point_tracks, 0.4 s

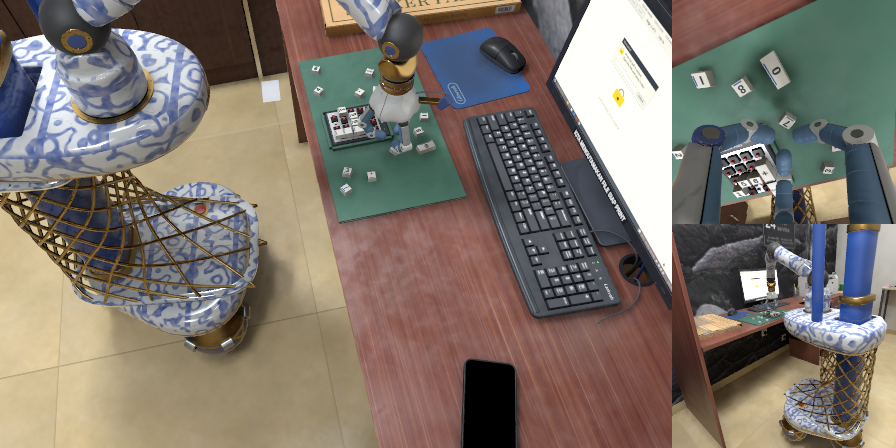R 110 -168 1133, 3 52 85, -62 68 -40, 22, tips 0 -19 133, 16 9 133, -17 10 133. Base. Camera 1672, -4 -52 -85
0: (394.5, 94.9, 1.031)
1: (397.0, 131.7, 1.141)
2: (384.6, 144.8, 1.125)
3: (0.000, -0.019, 0.133)
4: (0.016, 0.009, 0.133)
5: (-0.017, 0.010, 0.133)
base: (0.000, 0.000, 0.000)

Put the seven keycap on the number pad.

0: (398.2, 99.5, 1.031)
1: (401.8, 136.3, 1.141)
2: (388.0, 148.7, 1.126)
4: (0.016, 0.009, 0.132)
